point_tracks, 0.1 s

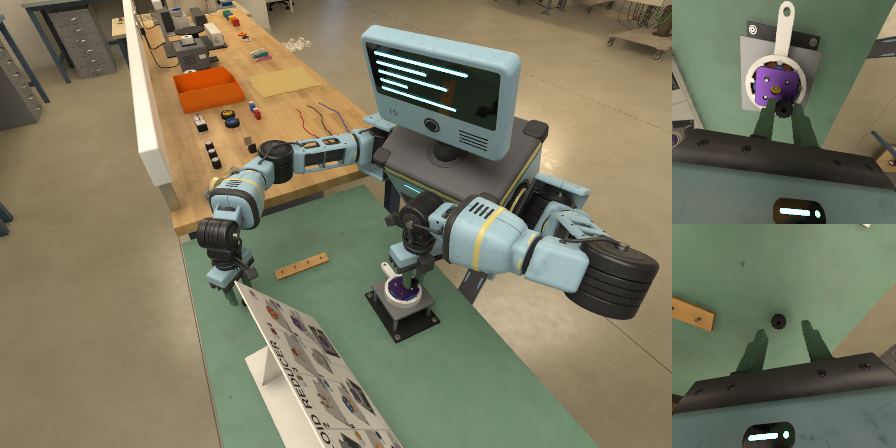R -245 177 934, 5 74 67, -44 62 -65, 48. L 181 132 856, 5 73 68, 93 -29 24, 23. Base. Camera 809, -5 -74 -68
0: (227.8, 260.4, 0.854)
1: (247.4, 282.2, 0.956)
2: (231.2, 301.9, 0.912)
10: (417.1, 243.8, 0.774)
11: (420.2, 276.2, 0.861)
12: (404.0, 282.3, 0.850)
base: (0.000, 0.000, 0.000)

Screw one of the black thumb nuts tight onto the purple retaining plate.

10: (416.7, 244.3, 0.774)
11: (418.1, 277.3, 0.860)
12: (405.3, 282.1, 0.852)
